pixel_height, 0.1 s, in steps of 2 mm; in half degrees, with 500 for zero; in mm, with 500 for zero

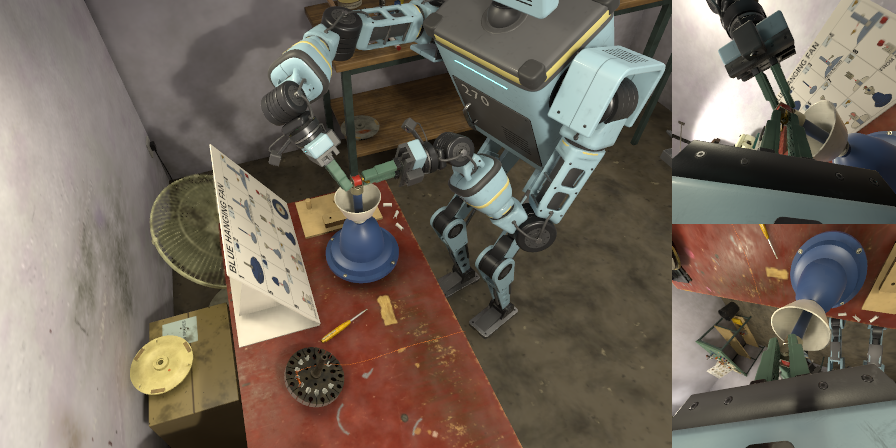R -44 694 750, 51 81 -30, -31 50 81, 13. L 6 696 767, -94 0 -35, -12 94 33, 11. Camera 1733, -7 74 67, 100 9 0

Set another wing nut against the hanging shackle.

R344183520500500500487 L366176519444501478489
